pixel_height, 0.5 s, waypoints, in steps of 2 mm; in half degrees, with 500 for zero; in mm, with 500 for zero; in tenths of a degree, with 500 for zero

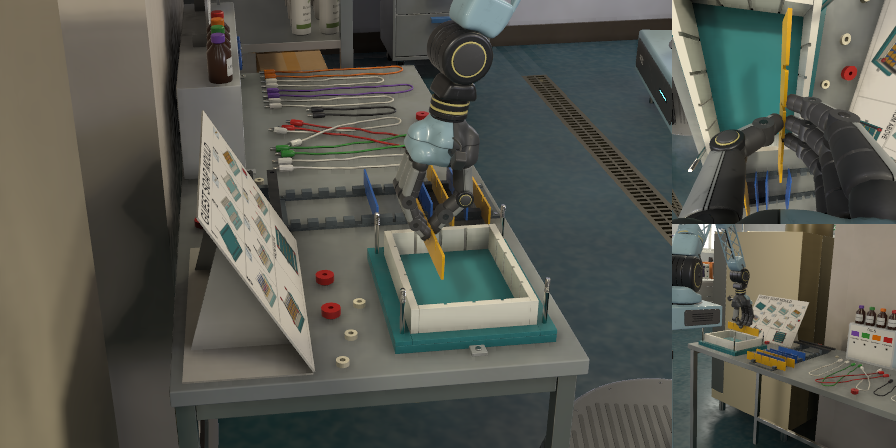R 137 723 1474, -15 99 -4, -98 -15 -11, 0, tips 0 -12 175, 30 9 178, 0 10 177, -30 9 178. Base. Camera 1736, -1 44 90, 100 2 0

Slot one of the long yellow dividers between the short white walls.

R431231502499499500500t500523488i500487494m500490496r500489495 B500500500
